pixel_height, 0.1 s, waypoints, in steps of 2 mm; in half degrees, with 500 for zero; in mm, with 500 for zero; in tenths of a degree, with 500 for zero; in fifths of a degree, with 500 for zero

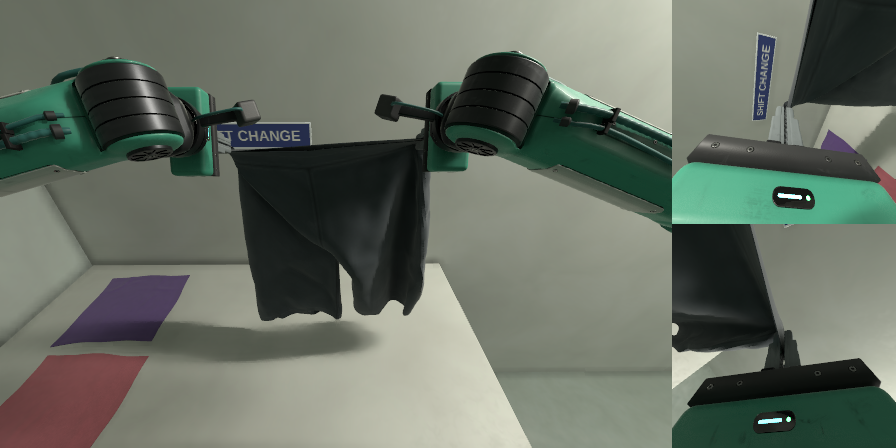R 150 129 477, -1 40 91, 1 -91 40, 3. L -195 135 475, 0 41 91, 1 91 -41, 2. Base. Head 0 31. Camera 1516, 0 53 85, 100 0 0

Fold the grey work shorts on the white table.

R423140694500500500497 L221145691500499500498 B500500500 E500503
